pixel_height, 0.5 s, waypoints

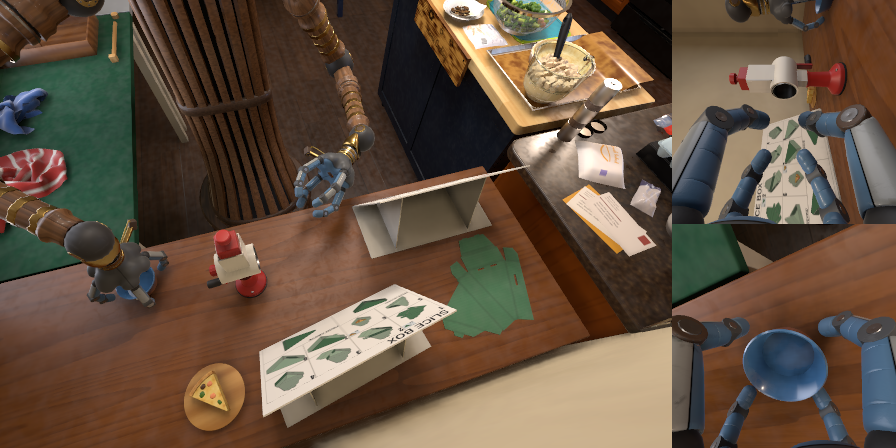R -530 891 280, -18 98 2, 66 13 -74, 120, tips 0 -70 179, 69 0 179, 0 70 179, -70 0 179. L -50 767 473, -55 0 -84, -59 71 39, 57, tips 0 38 179, 38 0 179, 0 -38 179, -38 0 179. Base. Camera 927, 3 88 47, 100 -3 0

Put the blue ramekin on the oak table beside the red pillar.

R136281032500500500483t500510500i490500500m500490500r510500500 L308201160500500500501i500500500m500500500r500500500 B500500500
